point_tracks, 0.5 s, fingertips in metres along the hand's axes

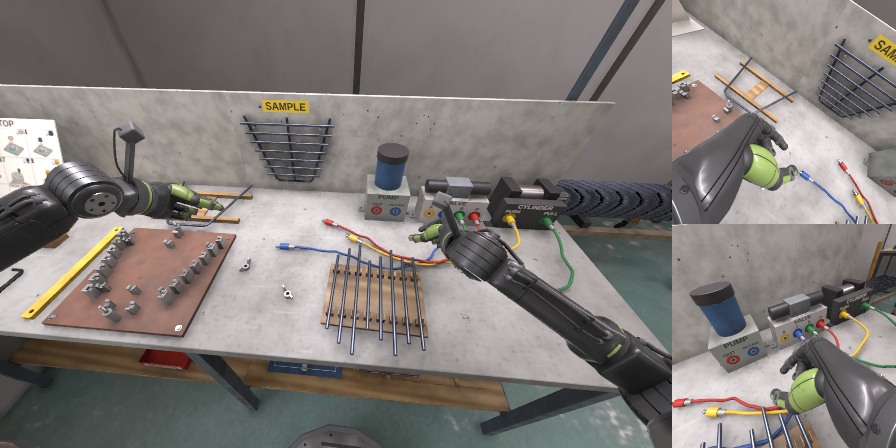R 207 23 615, -47 17 87, 74 -47 49, 14, tips 15 26 125, 15 67 125, 6 43 74, -10 40 66, -21 39 59. L -277 -44 561, 73 23 65, 60 24 -76, 14, tips 15 -26 125, 15 -67 125, 7 -43 74, -10 -40 66, -21 -39 60. Base. Camera 553, 0 -73 -69
0: (461.2, 224.3, 0.511)
1: (413.6, 235.5, 0.607)
2: (421.5, 229.0, 0.624)
3 thumb: (0.015, 0.026, 0.125)
4 index: (0.015, 0.067, 0.125)
5 middle: (0.006, 0.043, 0.074)
6 ring: (-0.010, 0.040, 0.066)
7 little: (-0.021, 0.039, 0.059)
10: (149.9, 186.7, 0.484)
11: (215.4, 205.1, 0.548)
12: (212.1, 202.4, 0.574)
13 thumb: (0.015, -0.026, 0.125)
14 index: (0.015, -0.067, 0.125)
15 middle: (0.007, -0.043, 0.074)
16 ring: (-0.010, -0.040, 0.066)
17 little: (-0.021, -0.039, 0.060)
base: (0.000, 0.000, 0.000)

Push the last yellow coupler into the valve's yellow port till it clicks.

0: (461.7, 224.4, 0.511)
1: (414.0, 235.7, 0.607)
2: (421.8, 229.1, 0.624)
3 thumb: (0.015, 0.026, 0.124)
5 middle: (0.006, 0.043, 0.075)
7 little: (-0.022, 0.039, 0.059)
10: (150.3, 186.5, 0.483)
11: (215.8, 205.0, 0.548)
12: (212.4, 202.2, 0.574)
17 little: (-0.022, -0.039, 0.059)
base: (-0.001, 0.053, -0.001)
